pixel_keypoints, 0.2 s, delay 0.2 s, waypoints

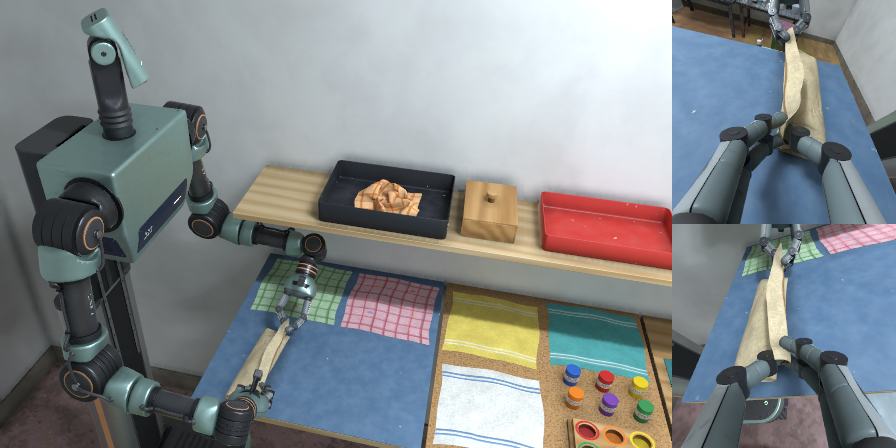R -186 400 1436, 8 0 100, 95 29 -8, 0, tips 0 -5 146, 12 3 147, -12 5 148. L -131 278 1617, -30 90 -33, -95 -29 8, 0, tips 0 4 145, 12 -4 148, -12 -1 146. Base. Camera 1975, 2 -82 -56

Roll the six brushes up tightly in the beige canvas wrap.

R416775502424750501432753501t500518490i500486493m500484492 L469594501451655501458658501t500484491i500515492m500511494 B500500500
